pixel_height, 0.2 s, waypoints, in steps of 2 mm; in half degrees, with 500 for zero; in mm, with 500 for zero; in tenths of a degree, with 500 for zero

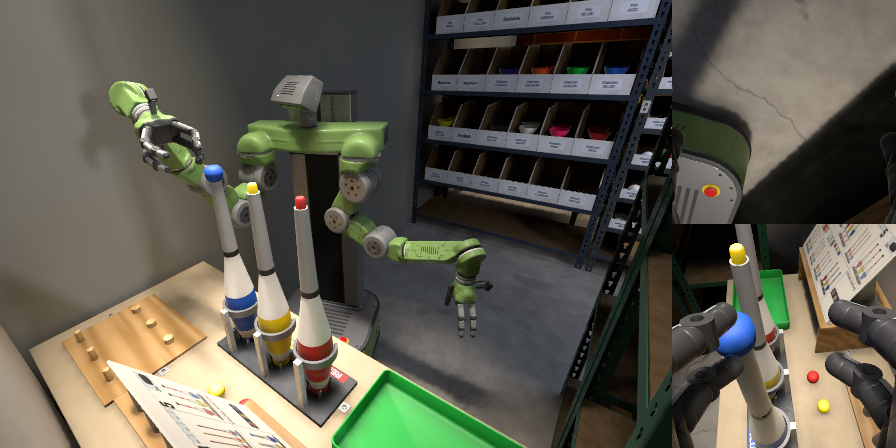R -346 186 719, 65 42 -64, -70 0 -71, 53, tips 19 -35 147, 18 34 147, -18 35 147, -18 -35 146. L 376 808 863, 0 100 0, 1 0 -100, 126, tips 18 74 147, 18 -74 147, -18 -74 147, -18 74 147. Base. Camera 1341, -2 45 89, 100 5 0

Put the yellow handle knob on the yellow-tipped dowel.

R169219517500498501504t500498500i500503500m500502500r500498500 L458316266 B500499500
